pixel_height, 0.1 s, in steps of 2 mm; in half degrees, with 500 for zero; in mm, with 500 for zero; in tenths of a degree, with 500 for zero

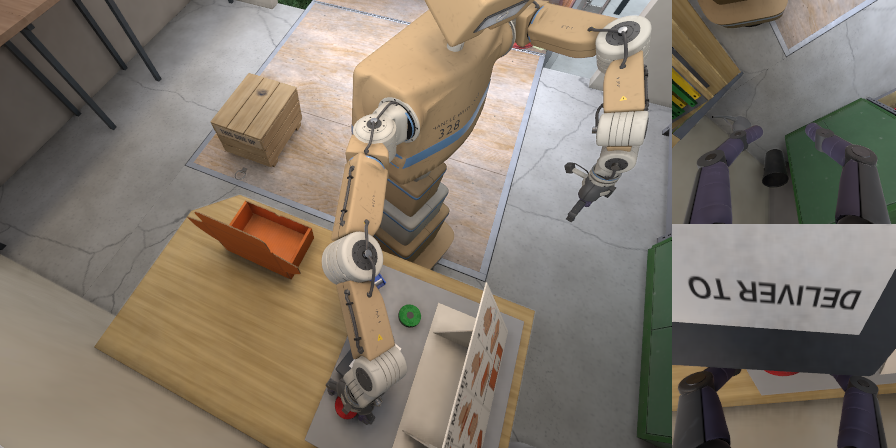R -10 942 -39, -16 97 -20, 79 0 -61, 76, tips 0 -50 146, 0 43 147. L 651 853 448, 20 98 -9, 77 -10 63, 49, tips 0 33 146, 0 -33 147. Base. Camera 1833, -4 90 44, 100 4 0

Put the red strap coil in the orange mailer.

R347404446500500500496t500499500i500495500 L579209490500500500501t500500500i500500501 B500500500
